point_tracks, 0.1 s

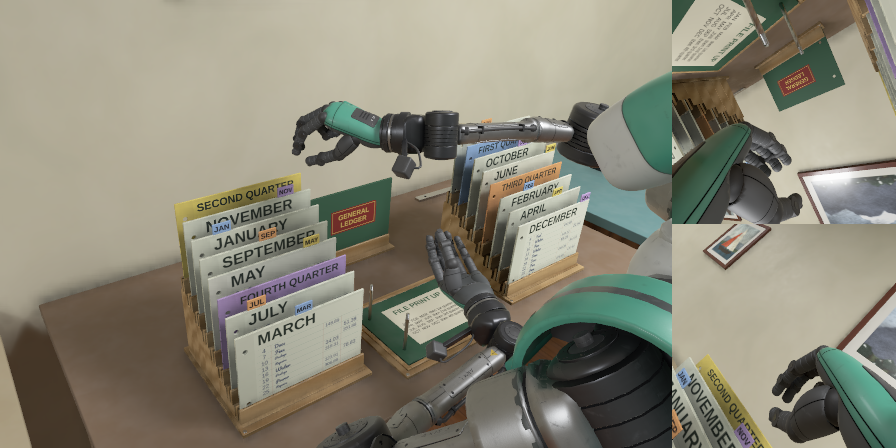R -48 -116 939, -67 42 61, -66 -71 -24, 12, tips 15 33 125, 23 60 125, 6 60 125, -10 41 66, -21 39 60. L 176 27 1003, -32 -94 15, 6 -17 -98, 34, tips 15 -22 124, 21 -71 125, 4 -71 125, -12 -71 122, -27 -74 109. Base. Camera 738, 2 -88 -48
0: (356.6, 112.5, 0.866)
1: (312.1, 159.0, 0.943)
2: (299.0, 144.8, 0.935)
3: (0.015, 0.033, 0.125)
4: (0.023, 0.060, 0.125)
5: (0.006, 0.060, 0.125)
6: (-0.010, 0.041, 0.066)
7: (-0.021, 0.039, 0.060)
10: (460.1, 304.3, 0.986)
11: (439.6, 236.3, 0.977)
12: (432.5, 240.8, 1.030)
13: (0.015, -0.022, 0.124)
14: (0.021, -0.071, 0.125)
15: (0.004, -0.071, 0.125)
16: (-0.012, -0.071, 0.122)
17: (-0.027, -0.074, 0.109)
base: (0.000, 0.000, 0.000)

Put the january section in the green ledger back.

0: (338.7, 119.2, 0.867)
1: (301.0, 172.2, 0.941)
2: (288.7, 157.7, 0.942)
4: (0.024, 0.060, 0.126)
5: (0.006, 0.060, 0.126)
10: (466.6, 311.8, 1.000)
11: (453.2, 243.3, 0.988)
12: (441.0, 247.6, 1.041)
13: (0.015, -0.023, 0.125)
14: (0.021, -0.071, 0.126)
